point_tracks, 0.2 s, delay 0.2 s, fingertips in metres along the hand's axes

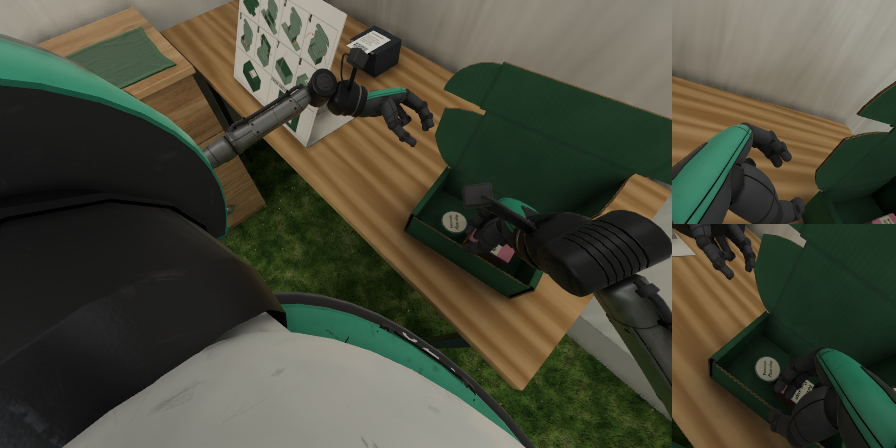R 236 27 439, -15 44 88, 51 -73 45, 19, tips 16 31 123, 23 65 125, 6 65 124, -10 40 65, -21 39 59. L 175 -196 540, 69 71 17, -64 70 -32, 45, tips 15 -17 125, 23 -76 126, 7 -77 125, -10 -41 66, -21 -39 59. Base. Head 35 59. Camera 1307, -5 -45 -89
0: (528.4, 203.1, 0.333)
1: (468.4, 247.5, 0.431)
2: (474.4, 230.3, 0.448)
3 thumb: (0.016, 0.031, 0.123)
4 index: (0.023, 0.065, 0.125)
5 middle: (0.006, 0.065, 0.124)
6 ring: (-0.010, 0.040, 0.065)
7 little: (-0.021, 0.039, 0.059)
10: (380.4, 85.8, 0.520)
11: (409.3, 139.9, 0.530)
12: (425.6, 122.1, 0.550)
13 thumb: (0.015, -0.017, 0.125)
14 index: (0.023, -0.076, 0.126)
15 middle: (0.007, -0.077, 0.125)
16 ring: (-0.010, -0.041, 0.066)
17 little: (-0.021, -0.039, 0.059)
base: (0.000, 0.000, 0.000)
head: (0.612, 1.024)

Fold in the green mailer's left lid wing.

0: (522.4, 201.6, 0.336)
1: (464.1, 247.8, 0.432)
2: (471.4, 227.5, 0.453)
3 thumb: (0.015, 0.026, 0.124)
4 index: (0.023, 0.067, 0.125)
5 middle: (0.006, 0.068, 0.125)
6 ring: (-0.010, 0.040, 0.066)
7 little: (-0.021, 0.039, 0.060)
10: (380.6, 85.8, 0.520)
11: (409.4, 140.0, 0.530)
12: (425.8, 122.1, 0.550)
17 little: (-0.022, -0.039, 0.060)
head: (0.611, 1.024)
